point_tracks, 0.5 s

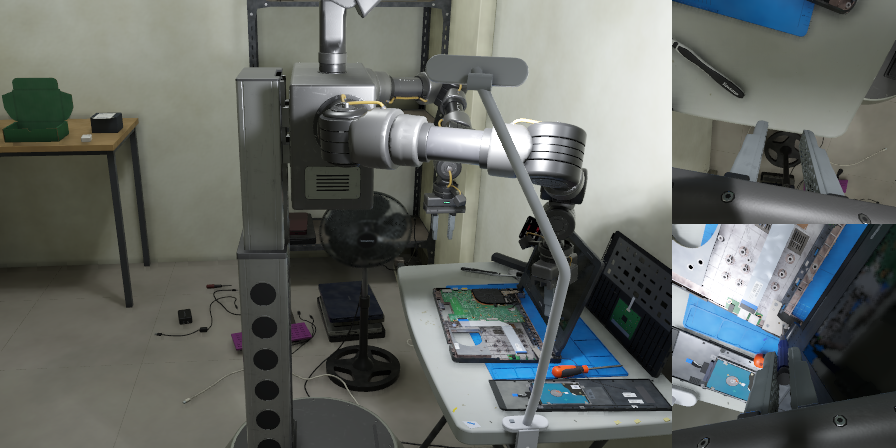R 473 187 1401, 6 94 33, 73 -27 63, 11. L 304 31 1836, -1 93 36, -100 2 -8, 33. Base. Camera 803, 1 -93 -36
0: (554.2, 257.7, 1.362)
1: (547.6, 311.0, 1.392)
2: (555.0, 306.0, 1.411)
10: (444.1, 194.0, 1.792)
11: (432.1, 234.0, 1.833)
12: (450.4, 233.5, 1.838)
base: (0.000, 0.000, 0.000)

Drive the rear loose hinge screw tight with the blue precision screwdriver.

0: (553.6, 259.1, 1.363)
1: (545.1, 309.6, 1.404)
2: (554.9, 310.4, 1.399)
10: (444.4, 194.0, 1.792)
11: (432.4, 234.1, 1.833)
12: (450.6, 233.6, 1.838)
